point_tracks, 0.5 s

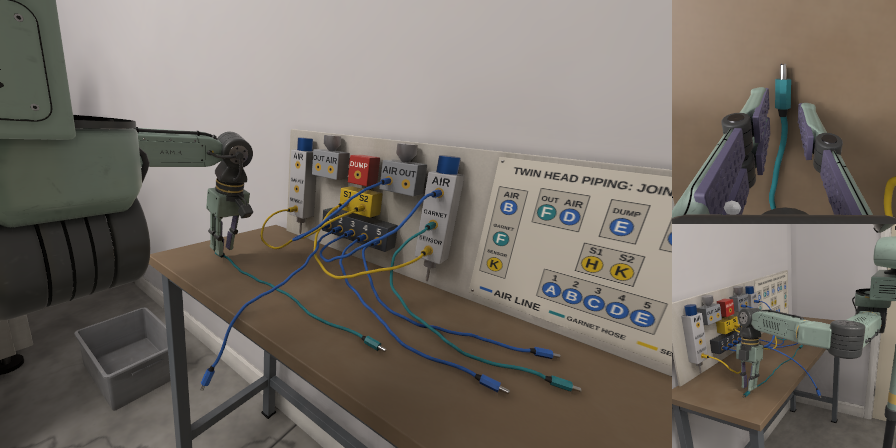R -287 51 819, -24 88 41, 65 -17 74, 24. Base. Camera 353, 8 -95 -29
0: (227.3, 200.0, 0.770)
1: (214.7, 244.8, 0.802)
2: (230.3, 241.1, 0.835)
base: (0.000, 0.000, 0.000)

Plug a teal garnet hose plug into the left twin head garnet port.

0: (227.6, 207.8, 0.775)
1: (215.1, 251.9, 0.808)
2: (230.5, 247.9, 0.841)
